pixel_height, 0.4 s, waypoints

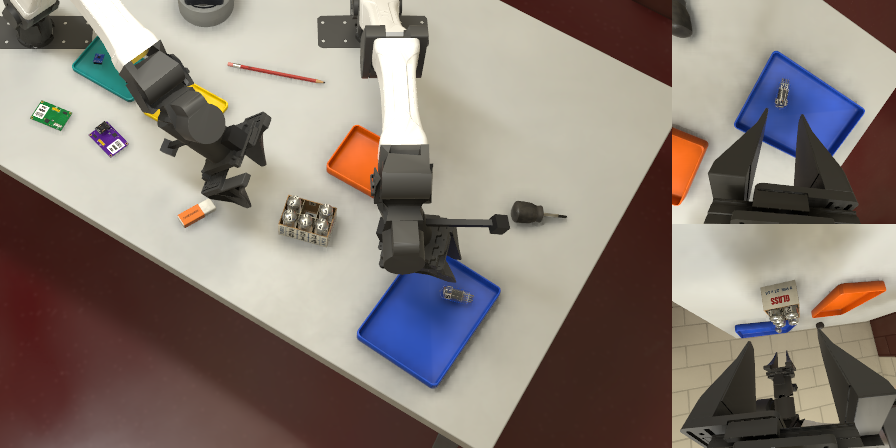R -76 1567 821, 74 64 -21, 27 0 96, 75. L 235 1554 676, 31 94 -9, -25 -1 -97, 36. Camera 1667, 3 90 43, 100 -4 0

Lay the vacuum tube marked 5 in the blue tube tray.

done
